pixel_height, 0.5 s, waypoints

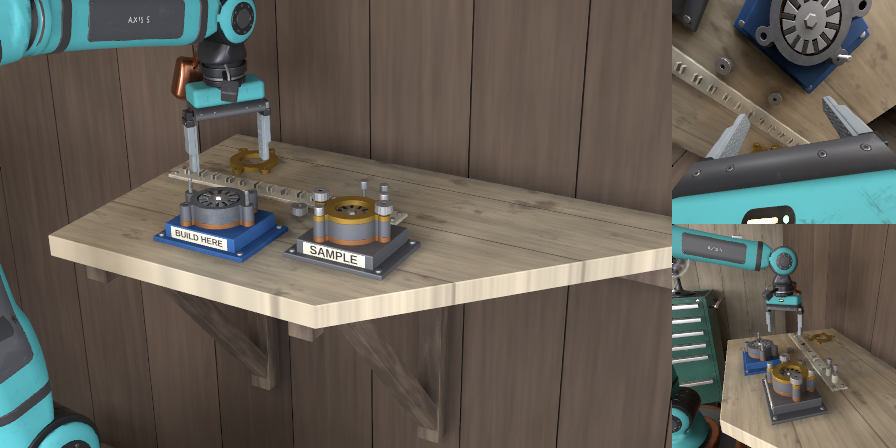R -176 625 1616, 0 100 0, -91 0 -40, 102. Camera 712, -1 42 91, 100 2 0

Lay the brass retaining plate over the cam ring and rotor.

R244144058500409500500
